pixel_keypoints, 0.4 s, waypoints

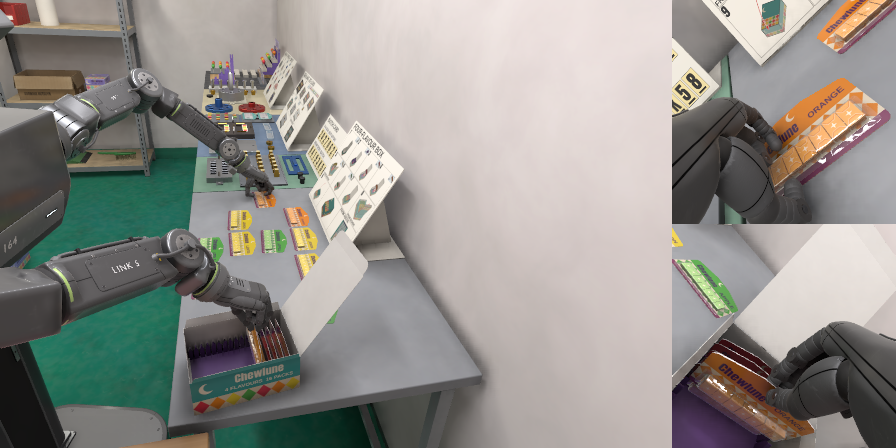R -145 178 753, 6 87 48, 94 -21 26, 0, tips 13 35 104, 21 43 105, 7 44 105, -8 36 47, -19 35 42. L -262 -92 1456, -5 87 49, -95 10 -28, 18, tips 14 -18 90, 14 -60 91, 5 -36 62, -8 -33 55, -18 -33 50. Base. Camera 643, 6 -87 -49

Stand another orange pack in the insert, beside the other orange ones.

R409570506413655505424650506t502514495i498493497m498492496r500499500l500500500 L422410501418460502427459500t500495500i500504501m500500500r500500499l500500500 B500500500
